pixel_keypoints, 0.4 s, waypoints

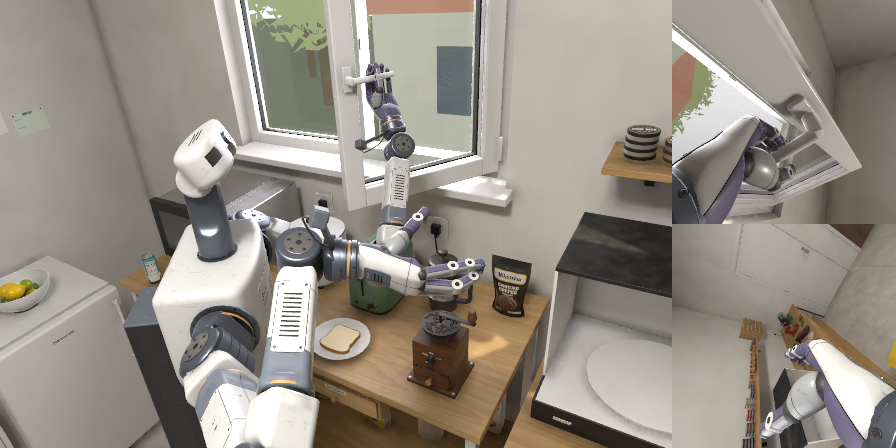R 167 23 757, 83 -45 32, 55 66 -51, 96, tips 15 -12 123, 21 106 124, 4 106 125, -13 107 122, -28 104 102. L 102 -411 1363, -11 -89 -45, 30 40 -86, 14, tips 15 -32 124, 21 -61 125, 4 -62 126, -13 -62 122, -27 -61 108. Base. Camera 2041, -10 -87 -48

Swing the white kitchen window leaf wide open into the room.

R546580500 L560344455562277450555274449t500500500i500499500m500499500r500500500l500499500 B500500500
